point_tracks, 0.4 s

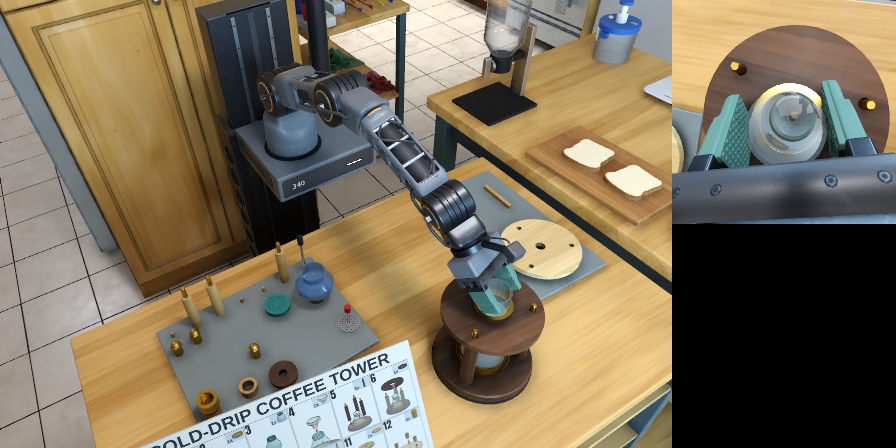R 289 125 944, 53 83 19, -67 54 -51, 57. Base. Camera 1837, -7 -72 -69
0: (466.1, 238.0, 0.921)
1: (509.5, 280.9, 0.964)
2: (487.2, 307.4, 0.924)
base: (0.000, 0.000, 0.000)

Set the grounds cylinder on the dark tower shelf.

0: (465.3, 240.6, 0.927)
1: (507.0, 284.8, 0.967)
2: (487.7, 307.8, 0.932)
